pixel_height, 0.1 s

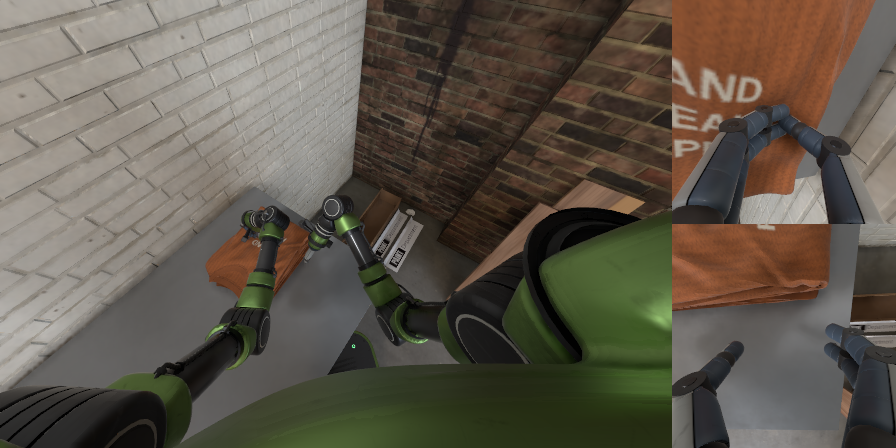R -76 752 359, -21 97 13, 52 0 85, 90, tips 0 -54 146, 12 53 147, -12 53 147. L -349 807 461, -38 91 14, -86 -40 30, 0, tips 0 3 144, 12 -3 146, -12 -3 146. Base. Head -15 58. Camera 879, 0 85 53, 100 0 0

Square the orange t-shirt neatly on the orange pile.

R314248127500500500501t500500500i500500500m500500500 L249229091499500500500t500493497i500505498m500505498 B500500500
